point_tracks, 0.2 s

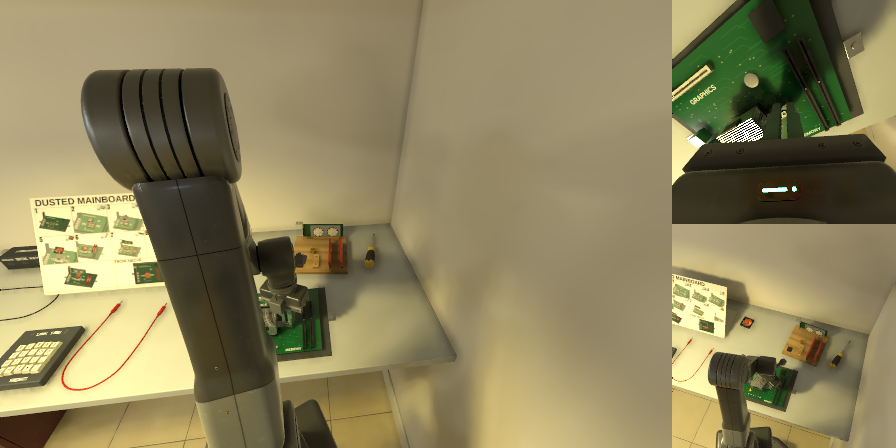R -127 253 702, 0 82 57, 94 19 -27, 7. Base. Camera 651, 0 -82 -57
0: (282.4, 286.7, 0.634)
1: (283.2, 315.8, 0.706)
2: (292.2, 318.7, 0.699)
base: (0.000, 0.000, 0.000)

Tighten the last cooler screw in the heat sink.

0: (282.6, 287.0, 0.634)
1: (284.8, 316.2, 0.705)
2: (291.0, 319.0, 0.698)
